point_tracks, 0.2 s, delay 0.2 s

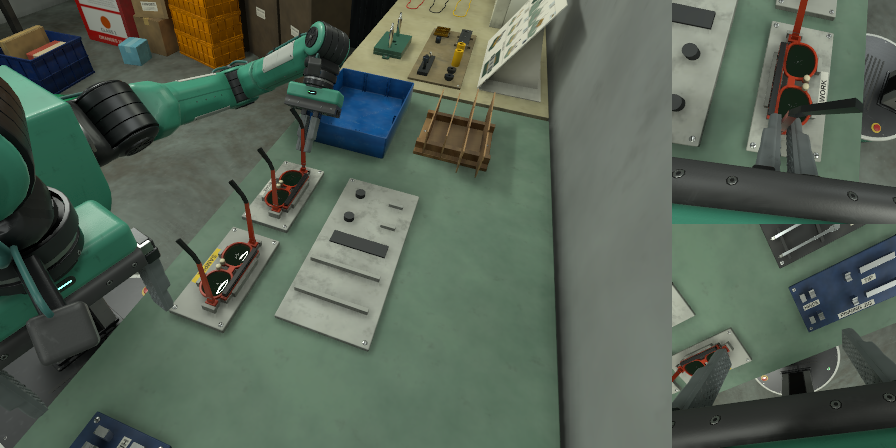R -203 104 337, -5 69 72, -58 56 -59, 110. L -67 -165 822, -24 96 15, -94 -27 21, 7. Base. Camera 1343, 5 -69 -72
0: (29.7, 255.0, 0.250)
1: (163.7, 292.5, 0.375)
2: (21.7, 405.5, 0.299)
10: (316.3, 87.6, 0.804)
11: (297.4, 143.5, 0.825)
12: (309.1, 146.4, 0.820)
base: (0.000, 0.000, 0.000)

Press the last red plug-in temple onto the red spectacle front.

0: (31.1, 255.0, 0.251)
1: (164.4, 292.5, 0.375)
2: (22.7, 405.3, 0.299)
10: (316.8, 86.4, 0.802)
11: (299.1, 142.7, 0.823)
12: (307.9, 144.9, 0.819)
